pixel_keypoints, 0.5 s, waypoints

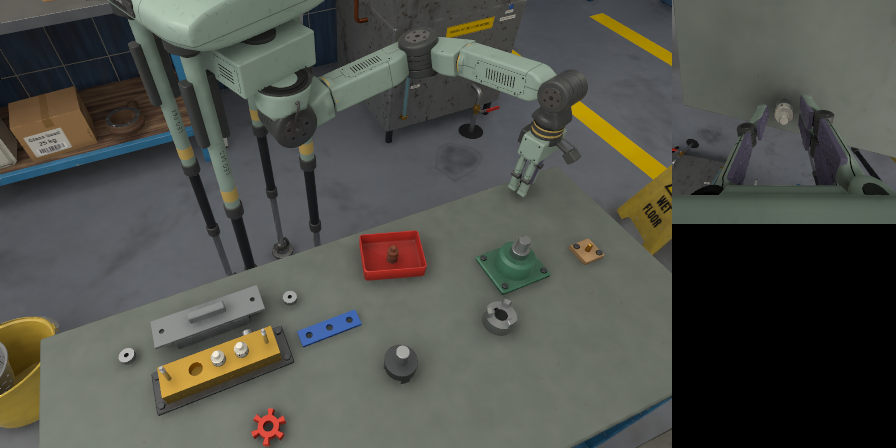R 451 -102 1080, 3 65 76, -78 49 -39, 39. Base. Camera 1670, -2 -64 -77

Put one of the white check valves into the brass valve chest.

R703376500692430496682440504
